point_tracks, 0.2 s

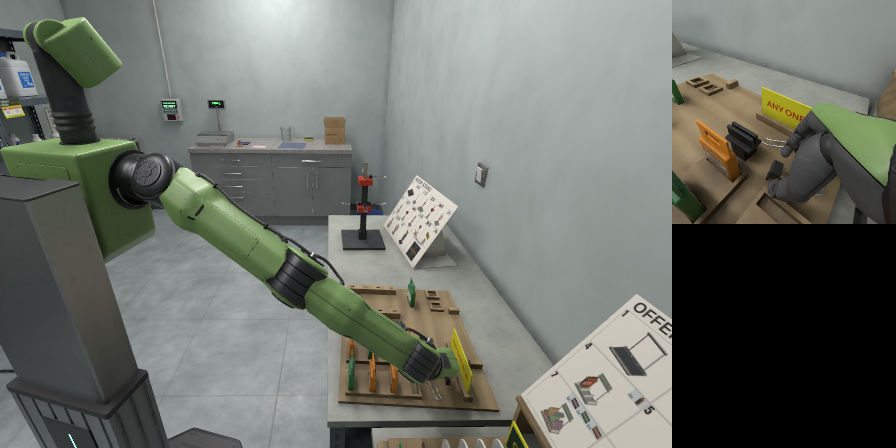R 231 362 845, -13 61 78, 97 -10 24, 20, tips 15 22 125, 15 71 125, 6 43 74, -10 40 66. Base. Camera 1579, 1 -91 -42
0: (445.8, 352.4, 0.751)
1: (420.0, 368.9, 0.840)
2: (434.3, 365.6, 0.850)
3: (0.015, 0.022, 0.125)
4: (0.015, 0.071, 0.125)
5: (0.006, 0.043, 0.074)
6: (-0.010, 0.040, 0.066)
base: (0.000, 0.000, 0.000)

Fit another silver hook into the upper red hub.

0: (443.6, 352.6, 0.759)
1: (418.9, 369.5, 0.848)
2: (433.1, 366.3, 0.857)
3: (0.015, 0.023, 0.125)
